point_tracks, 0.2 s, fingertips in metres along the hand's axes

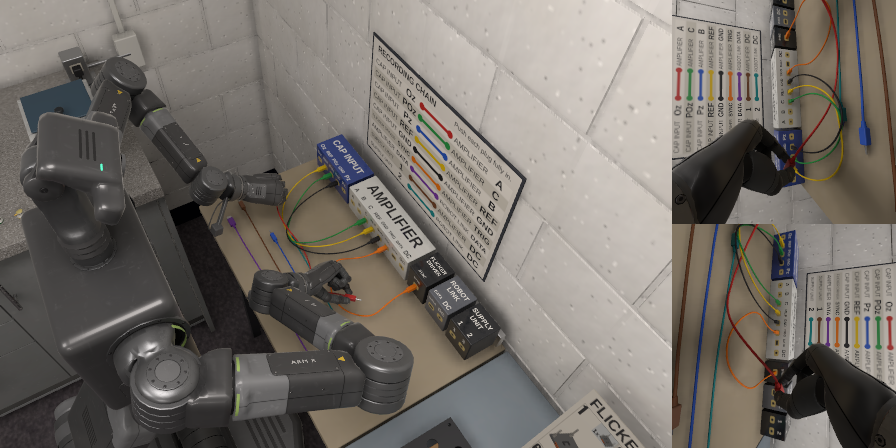R 23 160 1245, 70 55 46, 29 -80 52, 0, tips 13 36 124, 16 58 125, 7 45 63, -10 42 57, -22 41 51. L -148 -77 1424, 21 -11 97, -97 -15 20, 0, tips 15 -35 124, 16 -56 126, 6 -45 63, -10 -43 56, -22 -42 51. Base. Camera 1209, 0 -60 -80
0: (306.7, 266.9, 1.189)
1: (343.8, 298.2, 1.239)
2: (346.3, 290.5, 1.250)
3 thumb: (0.013, 0.036, 0.124)
4 index: (0.016, 0.058, 0.125)
5 middle: (0.007, 0.045, 0.063)
6 ring: (-0.010, 0.042, 0.057)
7 little: (-0.022, 0.041, 0.051)
10: (261.4, 196.2, 1.308)
11: (273.7, 192.5, 1.426)
12: (281.2, 193.6, 1.422)
13 thumb: (0.015, -0.035, 0.124)
14 index: (0.016, -0.056, 0.126)
15 middle: (0.006, -0.045, 0.063)
16 ring: (-0.010, -0.043, 0.056)
17 little: (-0.022, -0.042, 0.051)
base: (0.000, 0.000, 0.000)

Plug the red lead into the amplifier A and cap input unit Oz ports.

0: (302.2, 248.9, 1.217)
1: (339.8, 276.4, 1.274)
2: (341.2, 268.6, 1.285)
3 thumb: (0.015, 0.046, 0.121)
4 index: (0.018, 0.047, 0.121)
5 middle: (0.006, 0.044, 0.063)
6 ring: (-0.010, 0.043, 0.056)
7 little: (-0.021, 0.041, 0.052)
10: (260.8, 184.7, 1.330)
11: (277.0, 183.2, 1.446)
12: (283.9, 184.9, 1.441)
13 thumb: (0.018, -0.050, 0.119)
14 index: (0.019, -0.041, 0.120)
15 middle: (0.006, -0.044, 0.064)
16 ring: (-0.011, -0.043, 0.056)
17 little: (-0.021, -0.042, 0.051)
